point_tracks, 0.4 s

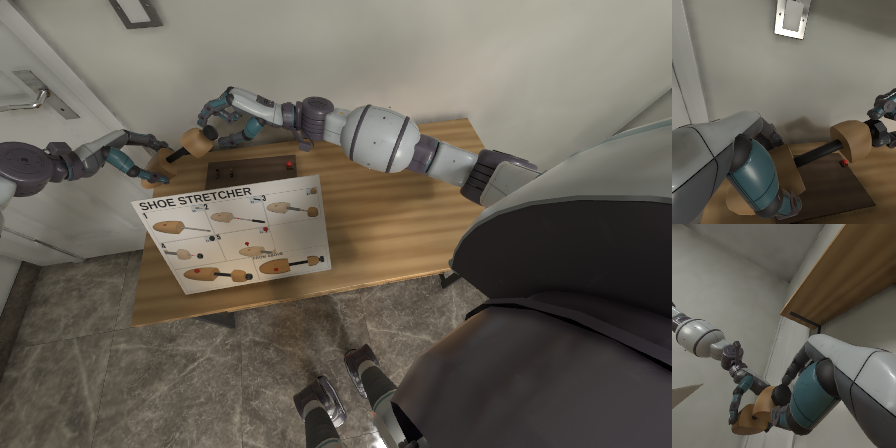R -295 -228 627, -87 39 30, -48 -55 -68, 23, tips 21 28 153, 23 87 155, 9 56 80. L -460 -159 687, 63 23 74, 20 87 -45, 74, tips 21 -11 153, 30 -104 155, 5 -107 154. Base. Camera 748, 0 -46 -89
0: (251.9, 103.1, 0.591)
1: (220.7, 136.2, 0.642)
2: (206.4, 122.0, 0.612)
3: (0.021, 0.028, 0.153)
4: (0.023, 0.087, 0.155)
5: (0.009, 0.056, 0.080)
10: (104.1, 142.5, 0.598)
11: (160.6, 177.3, 0.666)
12: (164.1, 150.2, 0.708)
13: (0.021, -0.011, 0.153)
14: (0.030, -0.104, 0.155)
15: (0.005, -0.107, 0.154)
base: (0.000, 0.000, 0.000)

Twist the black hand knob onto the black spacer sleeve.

0: (252.0, 103.2, 0.591)
1: (221.9, 137.2, 0.644)
2: (205.5, 120.9, 0.610)
3: (0.022, 0.022, 0.153)
4: (0.022, 0.093, 0.155)
5: (0.009, 0.055, 0.092)
10: (103.6, 142.2, 0.597)
11: (160.6, 174.8, 0.668)
12: (163.5, 151.9, 0.703)
13: (0.025, -0.051, 0.145)
14: (0.029, -0.078, 0.151)
15: (0.007, -0.092, 0.152)
